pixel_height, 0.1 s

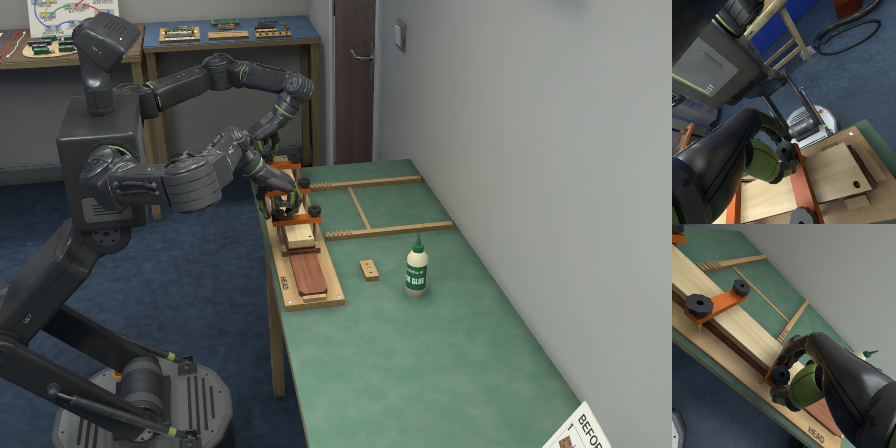R -140 814 1527, 0 100 0, 94 0 34, 37, tips 15 20 124, 24 73 125, 6 72 125, -10 40 66, -21 39 60. L -202 814 1842, 0 100 -2, 96 0 30, 26, tips 18 -25 125, 24 -67 125, 6 -66 125, -10 -43 56, -22 -42 51. Base. Camera 916, 0 48 87, 100 0 0

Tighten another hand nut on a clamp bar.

R277212101500500500500t500500500i500500500m500500500r500500500l500500500 L262158101501519500506t498503500i500495500m500495500r500500500l500500500 B500500500
